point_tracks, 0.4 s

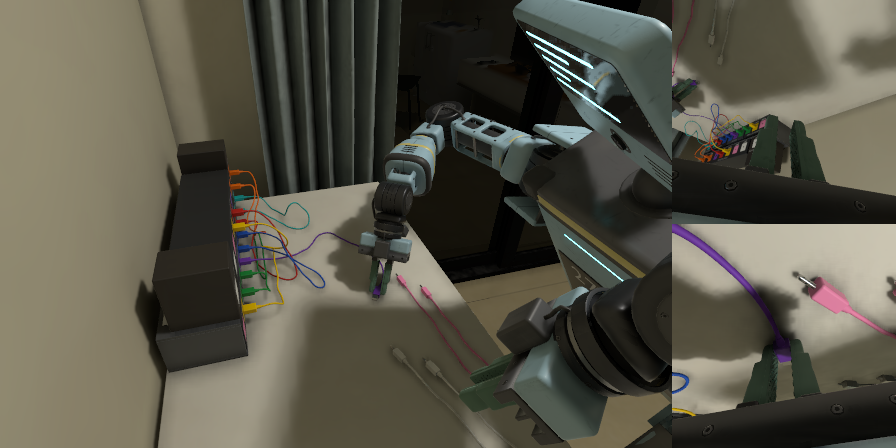R 97 147 918, -16 98 11, 93 18 -31, 15. L 136 155 375, -37 54 76, -63 45 -63, 14. Base. Camera 1433, -2 -83 -56
0: (386.0, 235.9, 0.905)
1: (369.8, 285.0, 0.923)
2: (384.5, 288.6, 0.912)
10: (588.5, 349.2, 0.284)
11: (472.5, 401.1, 0.364)
12: (487.3, 375.1, 0.386)
base: (0.000, 0.000, 0.000)

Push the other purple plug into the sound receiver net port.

0: (385.3, 232.0, 0.900)
1: (370.7, 281.9, 0.917)
2: (382.0, 284.6, 0.909)
10: (587.8, 349.2, 0.284)
11: (472.1, 401.1, 0.364)
12: (486.9, 375.1, 0.386)
